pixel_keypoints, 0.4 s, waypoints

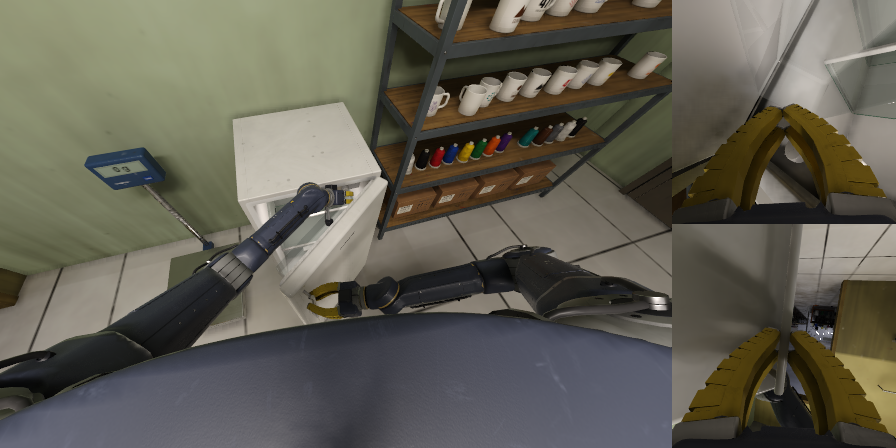R -76 243 696, -93 19 32, -1 85 -53, 9. L 58 -108 933, 59 -9 80, -81 -2 59, 0. Camera 1471, 0 -54 -84

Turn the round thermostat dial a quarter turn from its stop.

R510611498474612494473621501 L492459493508459493512459493
